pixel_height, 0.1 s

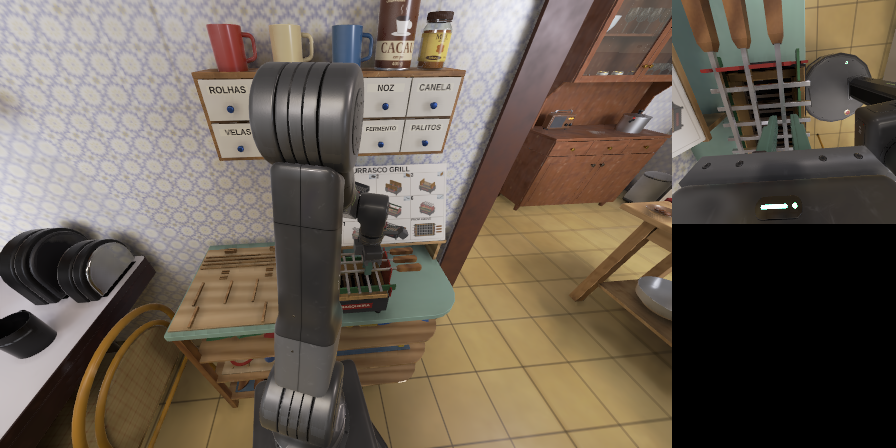R 97 548 486, 0 100 1, 9 1 -100, 18. Base. Camera 749, 0 61 79, 100 0 0

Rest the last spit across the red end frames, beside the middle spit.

R367260239500500500500 B500500500
